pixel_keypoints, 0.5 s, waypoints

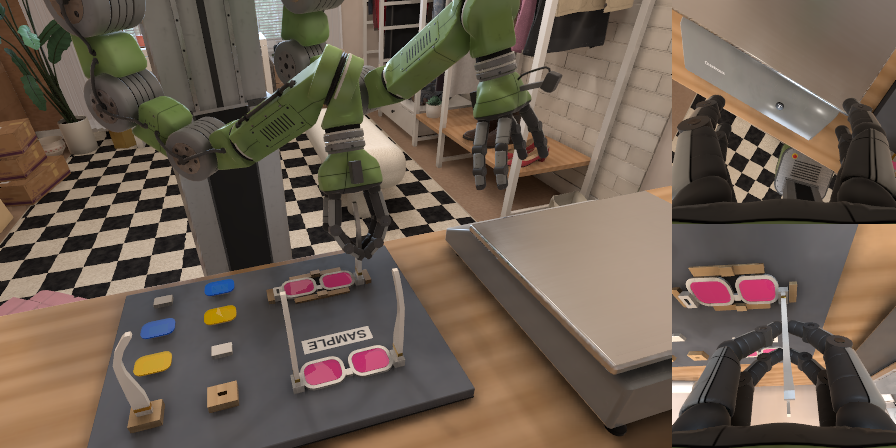R 37 37 620, 15 97 18, 97 -18 17, 2, tips 18 -7 146, 18 10 147, -18 6 146, -18 -6 146. L 299 -98 678, 30 91 30, -72 42 -56, 126, tips 18 74 147, 18 -74 147, -18 -74 147, -18 74 147. Base. Camera 469, -4 -84 -55

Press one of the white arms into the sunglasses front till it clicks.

R510401494507521491535513498t500486500i500513500m500514501r500485501 L662306500 B500500500
